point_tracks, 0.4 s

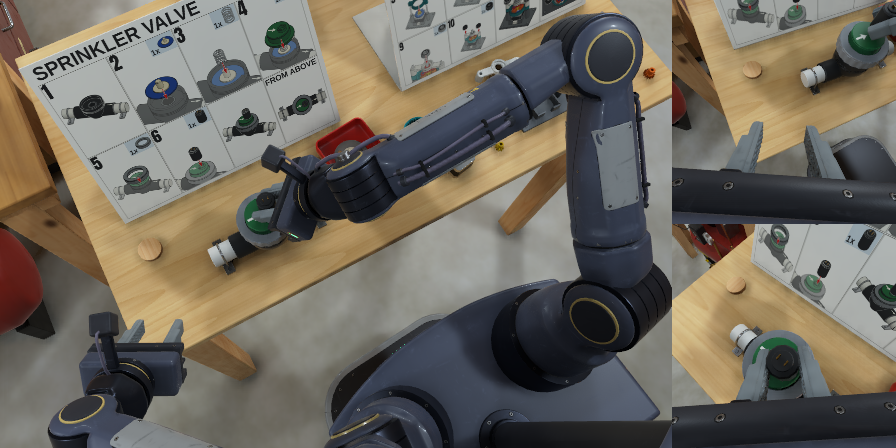R -107 -28 873, -62 7 78, 29 -90 31, 27. L -242 144 781, 0 -32 95, 100 -1 0, 42. Base. Camera 936, 0 -33 -94
0: (310.8, 195.6, 0.779)
1: (259.2, 218.4, 0.865)
2: (269.4, 190.5, 0.880)
10: (127.0, 379.7, 0.667)
11: (179.8, 328.6, 0.781)
12: (134.0, 329.0, 0.781)
base: (0.000, 0.000, 0.000)

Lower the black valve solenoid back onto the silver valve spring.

0: (311.1, 198.2, 0.786)
1: (262.9, 212.5, 0.877)
2: (267.2, 200.8, 0.883)
10: (127.0, 379.7, 0.667)
11: (179.7, 328.6, 0.781)
12: (133.9, 329.1, 0.781)
